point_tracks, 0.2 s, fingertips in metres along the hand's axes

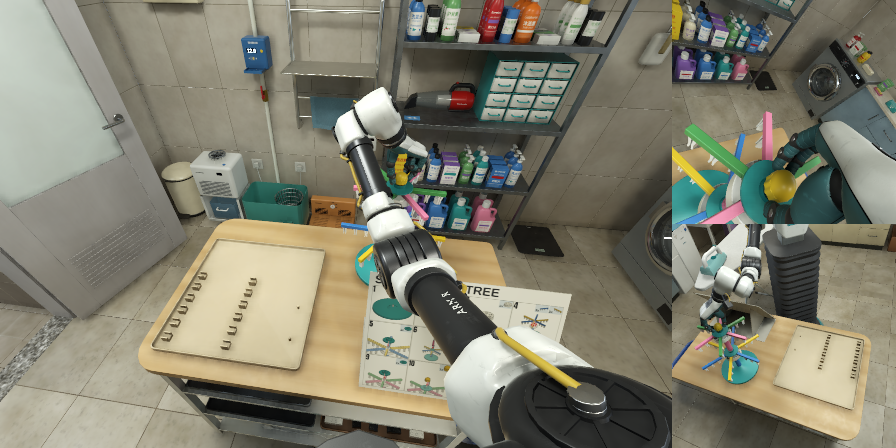R 168 -123 767, 1 75 67, 86 -34 37, 31, tips 14 22 125, 25 68 126, 6 69 125, -10 43 56, -22 42 51. Base. Head -30 42. Camera 790, 0 -74 -67
0: (406.9, 131.7, 0.688)
1: (391.9, 178.6, 0.758)
2: (407.3, 173.0, 0.777)
3 thumb: (0.014, 0.022, 0.125)
4 index: (0.025, 0.068, 0.126)
5 middle: (0.006, 0.069, 0.125)
6 ring: (-0.010, 0.043, 0.056)
7 little: (-0.022, 0.042, 0.051)
base: (0.000, 0.000, 0.000)
head: (-0.524, 0.731)

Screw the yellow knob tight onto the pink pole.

0: (407.9, 131.4, 0.686)
1: (395.7, 180.2, 0.750)
2: (404.3, 170.7, 0.783)
3 thumb: (0.015, 0.022, 0.125)
4 index: (0.025, 0.070, 0.126)
5 middle: (0.006, 0.070, 0.125)
6 ring: (-0.010, 0.042, 0.058)
7 little: (-0.022, 0.040, 0.053)
